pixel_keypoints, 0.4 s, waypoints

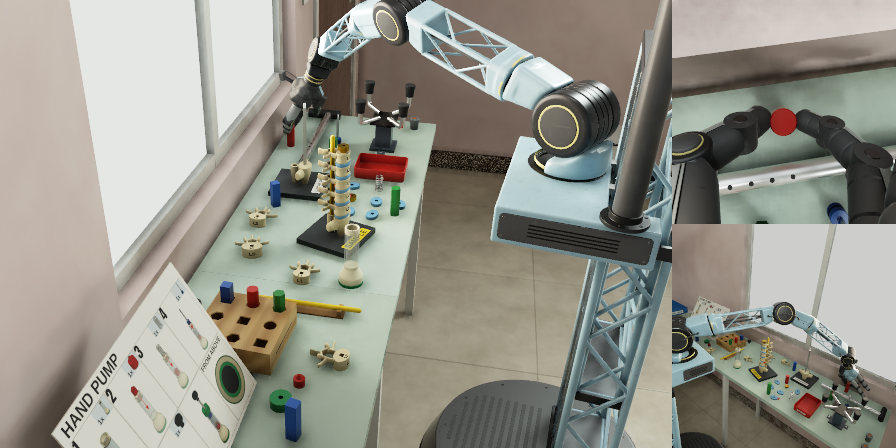R -141 -314 2376, -39 67 63, 39 -50 78, 19, tips 0 -23 175, 30 119 162, 0 19 177, -30 121 160. Camera 1815, 2 -86 -51

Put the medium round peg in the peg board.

R469302497453349499457344494t500522491i500490507m500469484r500487509
